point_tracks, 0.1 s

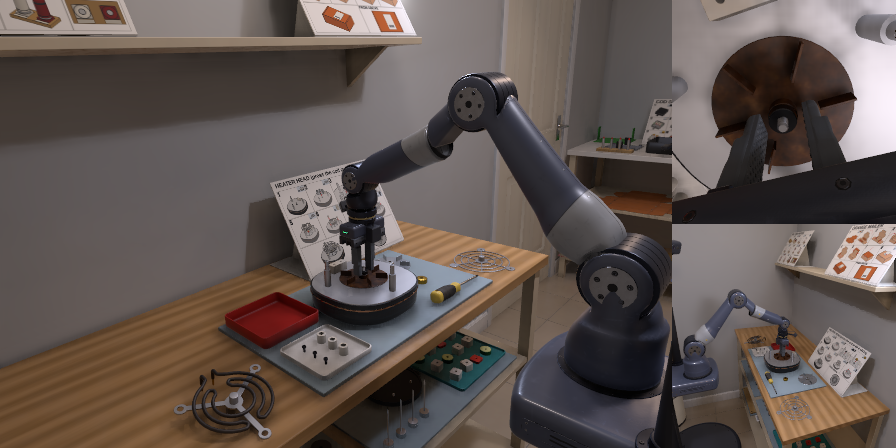R 67 107 1164, 5 95 32, 71 -26 65, 32. Base. Camera 571, -5 -95 -31
0: (361.1, 220.1, 1.125)
1: (355.3, 270.4, 1.147)
2: (369.6, 263.6, 1.181)
base: (0.000, 0.000, 0.000)

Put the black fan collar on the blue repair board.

0: (360.9, 220.1, 1.125)
1: (359.7, 268.2, 1.157)
2: (365.3, 265.6, 1.170)
